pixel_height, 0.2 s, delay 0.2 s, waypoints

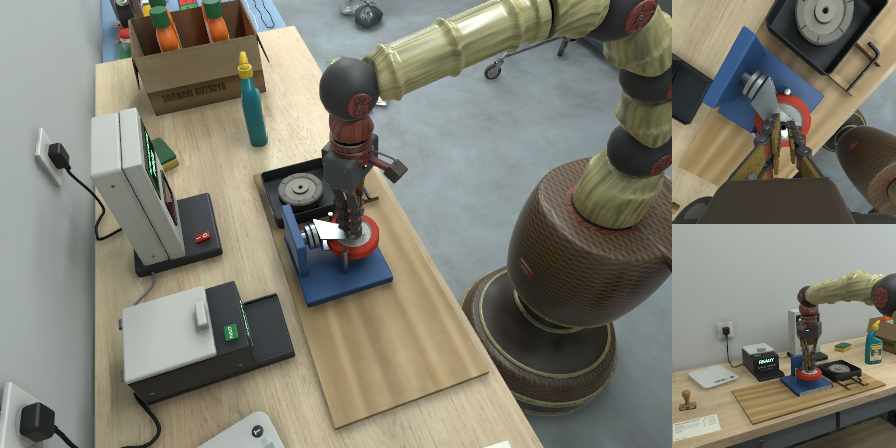R 10 638 543, 1 100 1, 53 -1 85, 10. Camera 754, -3 77 64, 100 3 0

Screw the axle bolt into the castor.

R352221116500559501498
